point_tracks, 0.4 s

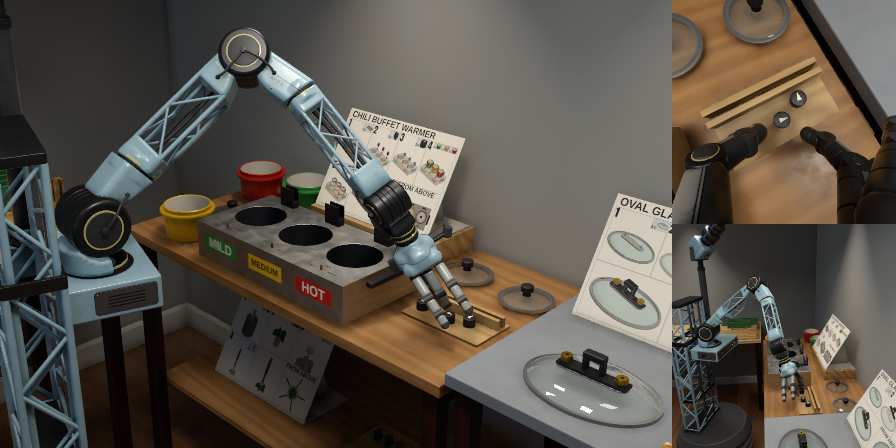R 243 173 2137, 47 79 41, 23 34 -91, 44, tips 0 -35 176, 30 125 157, 0 32 178, -30 125 157. Base. Camera 1066, 0 -92 -39
0: (416.9, 257.2, 2.088)
1: (434.5, 291.2, 2.166)
2: (443.5, 302.4, 2.107)
3: (0.000, -0.035, 0.176)
4: (0.030, 0.125, 0.157)
5: (0.000, 0.032, 0.178)
6: (-0.030, 0.125, 0.157)
base: (0.000, 0.000, 0.000)

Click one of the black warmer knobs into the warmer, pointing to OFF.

0: (424.5, 263.4, 2.101)
1: (442.2, 297.8, 2.175)
2: (450.1, 307.4, 2.125)
3: (0.000, -0.031, 0.175)
4: (0.030, 0.124, 0.158)
5: (0.000, 0.029, 0.178)
6: (-0.030, 0.124, 0.158)
